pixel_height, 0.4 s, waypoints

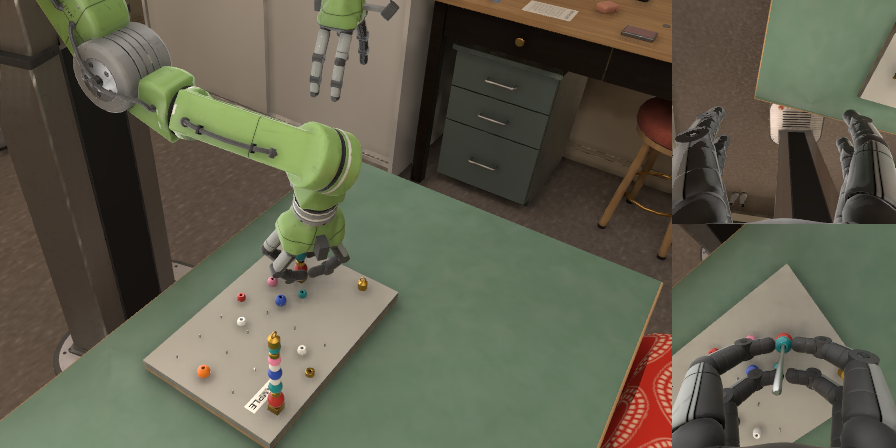R -23 673 711, -10 96 26, 94 0 35, 15, tips 18 -16 132, 18 15 132, -18 9 129, -18 -8 129. L 27 503 1026, 0 100 0, -34 0 -94, 126, tips 18 74 147, 18 -74 147, -18 -74 147, -18 74 147. Base. Camera 726, 2 63 77, 100 -4 0

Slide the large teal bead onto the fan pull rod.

R303268051500500500511t500494499i500506499m500510500r500490501 L340072223 B500500500
